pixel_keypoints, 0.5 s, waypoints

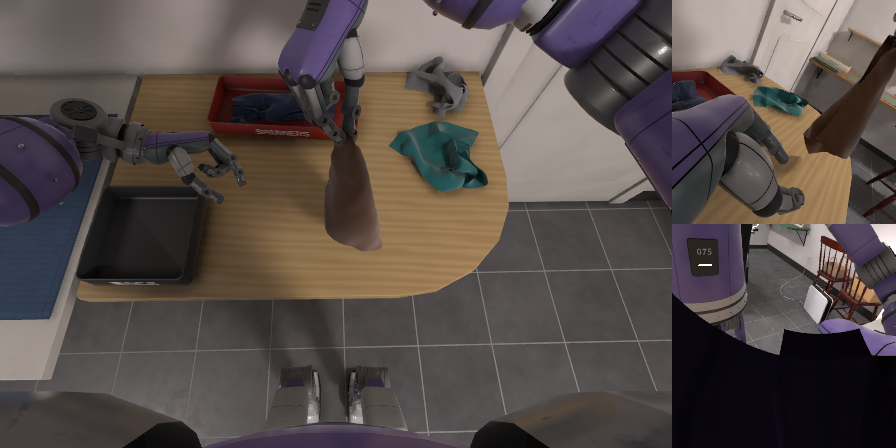R 7 -111 383, 24 64 73, -76 60 -27, 0, tips 15 39 124, 17 53 124, 6 45 63, -10 43 56. L -183 -62 554, 61 75 25, -70 66 -29, 17, tips 15 -24 125, 15 -70 126, 6 -44 75, -10 -40 66. Base. Head 0 66. Camera 639, 0 -41 -91

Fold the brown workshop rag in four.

R466210469511356490504374486t501514495i503487495m500500500r500500501 L357359520398454508413436504t500499499i500500500m500500500r500500500 B500500500 E500499
